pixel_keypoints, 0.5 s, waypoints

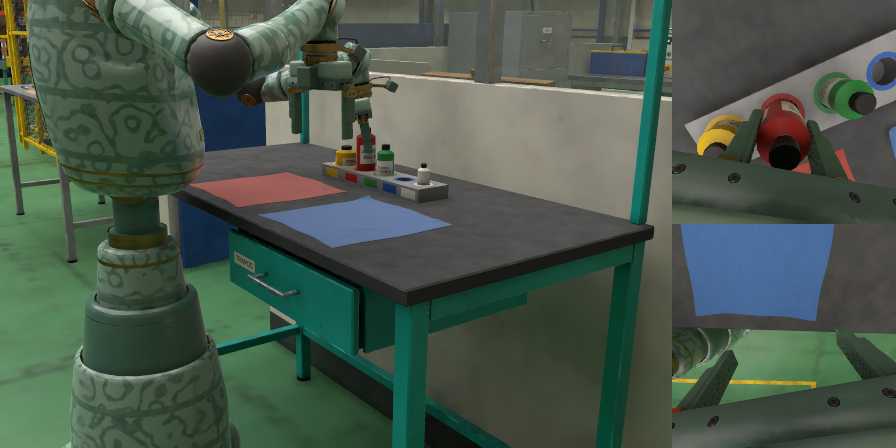R -26 -170 1316, 1 96 26, 76 16 -63, 110. L 79 -195 1817, 18 95 26, -3 27 -96, 47. Base. Camera 1242, 0 -96 -26

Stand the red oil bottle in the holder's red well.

L523318502531392504531387500 B500500500
